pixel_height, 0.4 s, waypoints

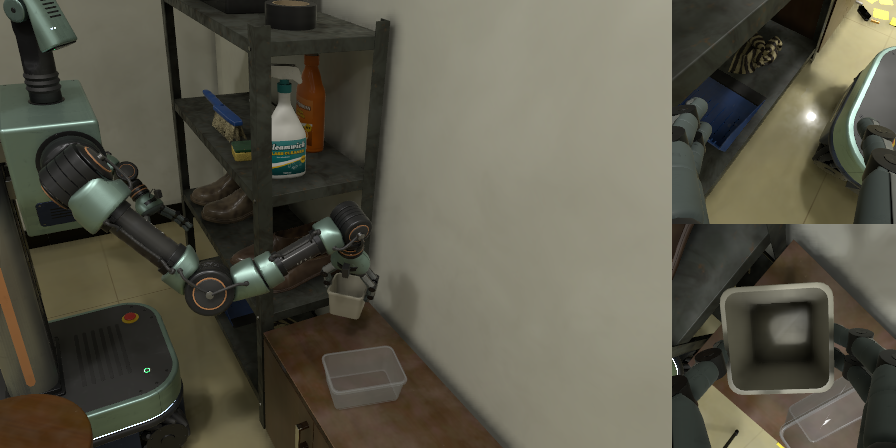R 72 778 1052, 6 95 30, 96 3 -27, 81, tips 0 -54 146, 12 44 147, -12 44 147. L -480 898 1463, 63 67 -39, -52 -1 -85, 126, tips 0 75 145, 12 -74 147, -12 -74 147. Camera 929, 2 49 87, 100 -5 0

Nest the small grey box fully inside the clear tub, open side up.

R365333153500446501485t500512500i500488499m500489499 L169234031500500500500
